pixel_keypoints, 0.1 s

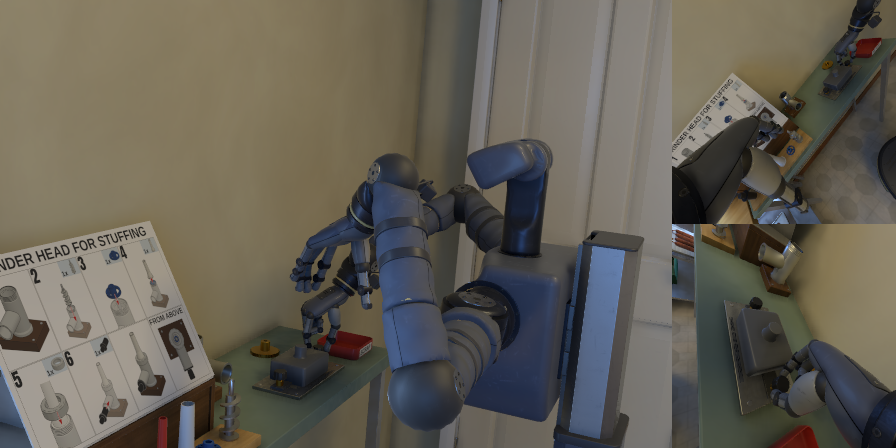R -38 272 1884, -7 98 18, -93 1 -38, 11, tips 16 29 124, 15 64 125, 7 44 64, -10 42 57, -22 41 51. L 4 107 1320, -7 98 19, 71 18 -68, 96, tips 15 12 123, 21 -106 124, 4 -106 125, -13 -107 122, -28 -104 102. Base. Camera 669, 7 -98 -19

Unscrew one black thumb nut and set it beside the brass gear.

R485603501489681501473682500t500498500i500502500m500500501r500500500l500500500 L507488500 B500500500
